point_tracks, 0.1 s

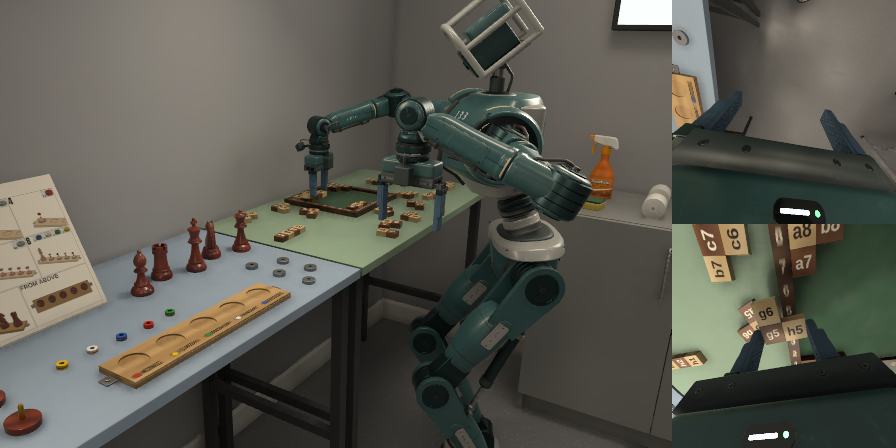R -56 -109 1955, -2 95 30, 47 -26 85, 58. L 146 -10 1201, -2 95 30, 83 18 -52, 110. Base. Camera 1373, 2 -95 -31
0: (318.0, 152.9, 1.920)
1: (311.7, 192.0, 1.922)
2: (323.6, 187.0, 1.989)
10: (411.6, 158.8, 1.164)
11: (438.4, 223.9, 1.167)
12: (379.8, 212.5, 1.235)
base: (0.000, 0.000, 0.000)

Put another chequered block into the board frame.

0: (327.3, 150.2, 1.970)
1: (321.8, 187.9, 1.978)
2: (331.8, 183.8, 2.034)
